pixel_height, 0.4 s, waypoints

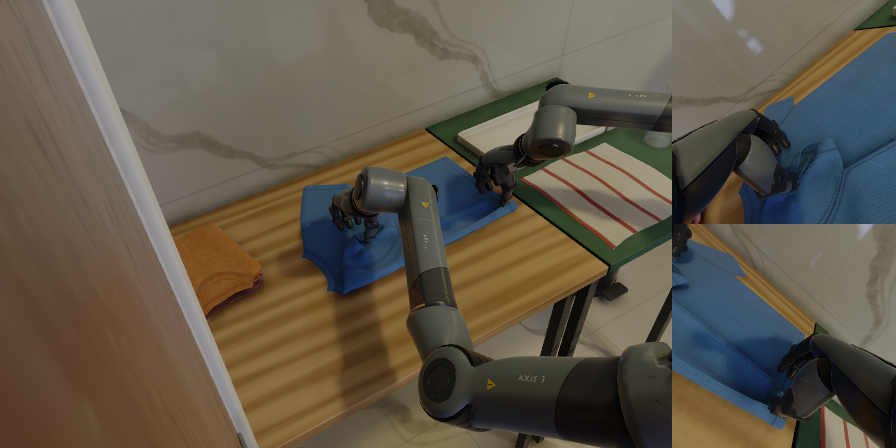R 267 732 887, 0 100 0, -48 0 88, 37, tips 17 20 124, 26 73 125, 6 74 125, -15 74 121. L -19 733 806, -2 100 6, 47 7 -88, 37, tips 17 -20 123, 26 -73 124, 6 -74 125, -15 -74 121. Base. Camera 766, -6 66 75, 100 10 0

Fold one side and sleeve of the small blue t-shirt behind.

R487172072500500500501t500500500i500500500m500500499r500499500 L348211042508500504501t500501500i500500500m500500500r500500500
